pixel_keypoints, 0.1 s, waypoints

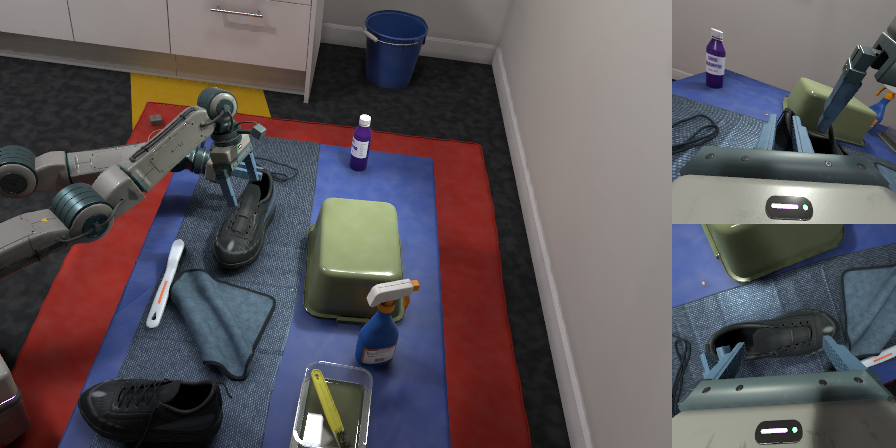R -217 -83 1537, 20 84 50, -31 53 -79, 110. L -194 -125 1637, 97 22 8, -3 46 -89, 21. Camera 1132, 10 -73 -67

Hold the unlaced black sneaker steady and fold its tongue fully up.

R395394510421442509398484511 L374406500420427502422420498
